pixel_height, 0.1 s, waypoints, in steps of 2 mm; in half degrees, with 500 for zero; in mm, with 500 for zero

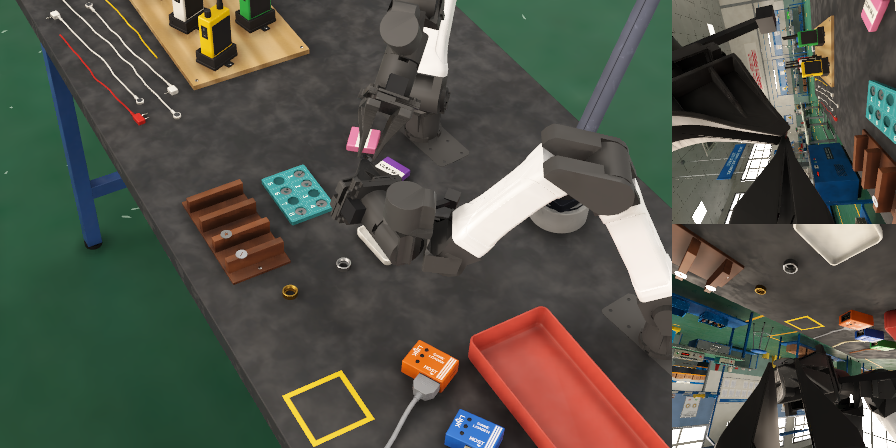R 60 1173 1305, -31 62 -72, 95 29 -16, 21. L 58 1181 1284, -47 -3 88, -30 94 -13, 0. Camera 2207, 1 71 70, 100 -1 0

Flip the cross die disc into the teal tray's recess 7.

R367152517501499500496 L366164513500500501500
